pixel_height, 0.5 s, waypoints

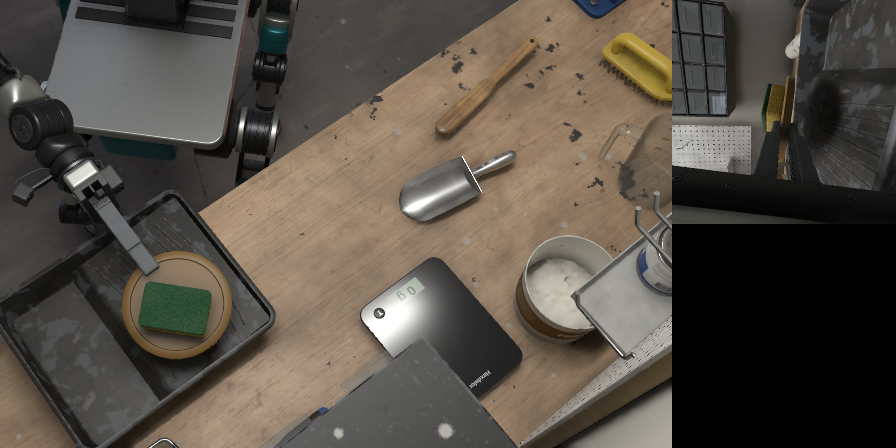R -191 1251 469, 63 15 -76, -3 99 16, 12. Camera 1367, 6 92 40, 100 -7 0

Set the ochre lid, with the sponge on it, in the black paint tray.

R150274088516499503488
